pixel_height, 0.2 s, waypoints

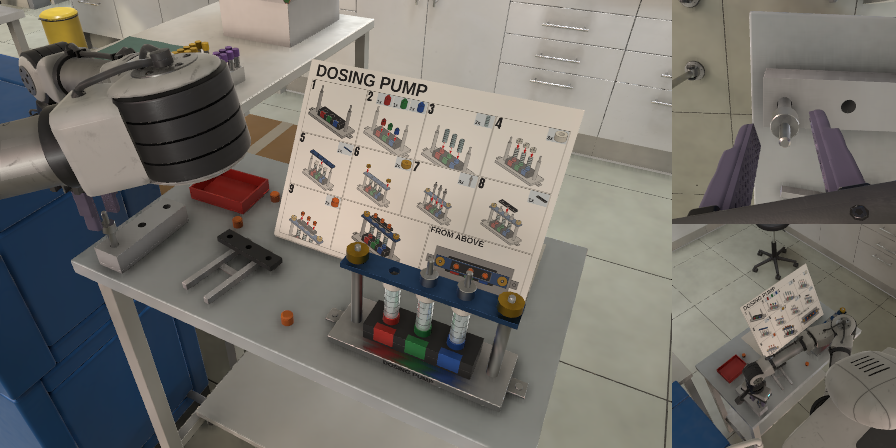R -363 481 661, 0 100 0, 23 0 97, 38. Base. Camera 579, -1 61 79, 100 1 0

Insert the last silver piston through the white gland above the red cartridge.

R104219086501500500475
